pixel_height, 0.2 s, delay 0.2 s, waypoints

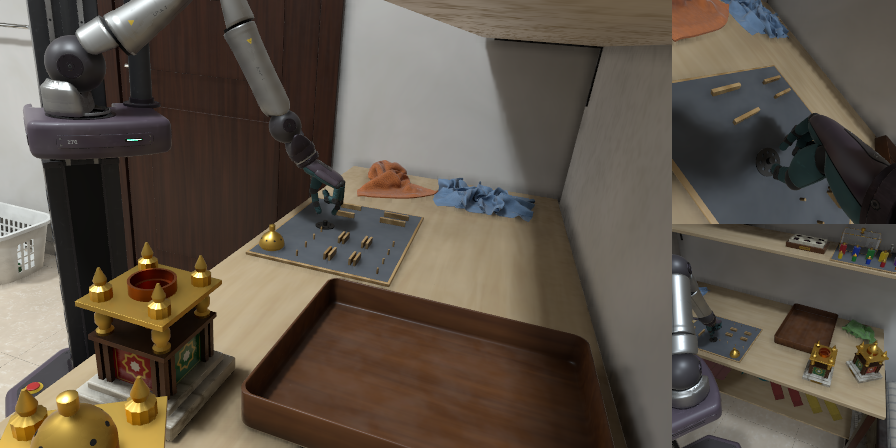R 9 418 1155, 0 100 0, 100 0 4, 12, tips 15 27 124, 15 66 126, 6 43 75, -10 40 67, -21 39 60. Camera 472, 3 37 93, 100 -8 0

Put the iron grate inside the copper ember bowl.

R325215036500500500499t500500500i500500500m501500500r500499500l500501499
